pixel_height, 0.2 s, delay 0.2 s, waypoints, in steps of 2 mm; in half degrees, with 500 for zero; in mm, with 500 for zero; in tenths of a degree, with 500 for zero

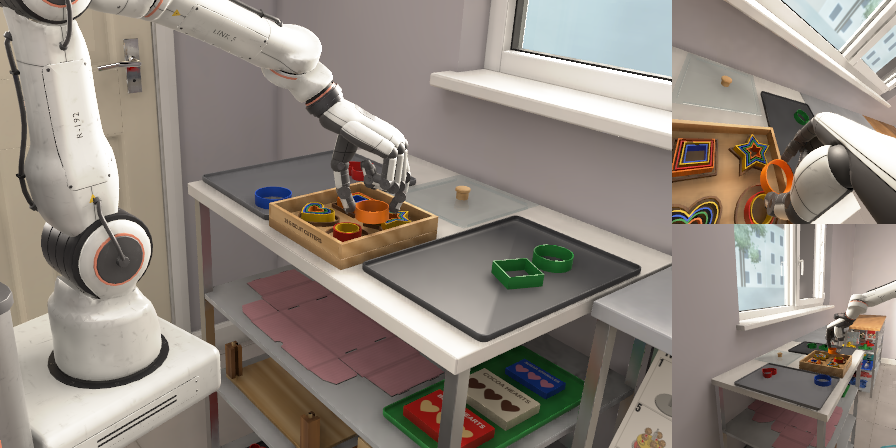R 77 451 1161, 4 100 0, 100 -4 -2, 35, tips 22 27 177, 21 106 178, 9 62 103, -14 57 92, -30 56 83. Base. Camera 1391, 1 39 92, 100 -3 0

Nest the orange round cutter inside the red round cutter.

R347207465500499502499t499500500i500500499m500500501r501501499l500500501 B500500500
